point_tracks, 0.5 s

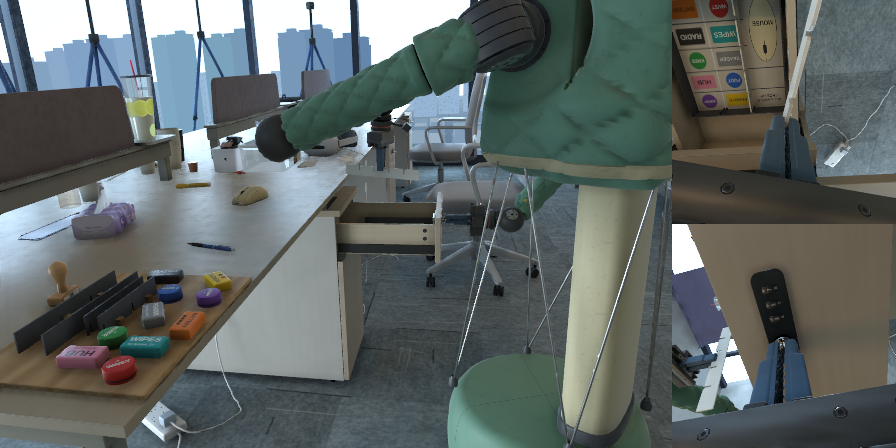R 398 -17 1805, -98 -1 21, 5 95 29, 4. L 149 -189 1698, 2 95 30, -48 27 -84, 2. Base. Camera 1140, -5 -95 -29
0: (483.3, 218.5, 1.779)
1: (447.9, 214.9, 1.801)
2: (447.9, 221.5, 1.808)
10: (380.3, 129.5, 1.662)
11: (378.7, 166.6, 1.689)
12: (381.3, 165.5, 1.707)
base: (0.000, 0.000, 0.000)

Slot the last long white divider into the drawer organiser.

0: (483.7, 218.5, 1.780)
1: (448.4, 215.5, 1.803)
2: (448.3, 220.9, 1.809)
10: (394.3, 153.1, 1.822)
11: (393.0, 186.7, 1.849)
12: (393.9, 185.4, 1.867)
